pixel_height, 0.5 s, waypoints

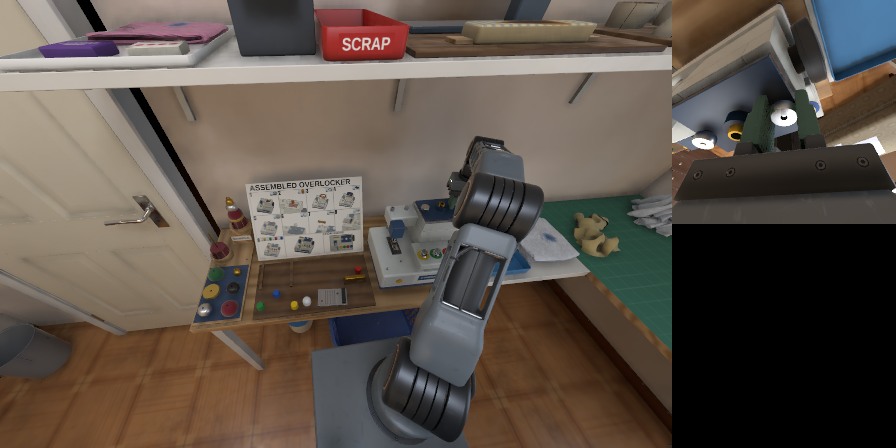R 403 497 559, 1 100 -1, 99 -1 -17, 25. Base. Camera 749, 0 73 68, 100 0 0

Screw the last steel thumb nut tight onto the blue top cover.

R456203251502628500477 B500500500
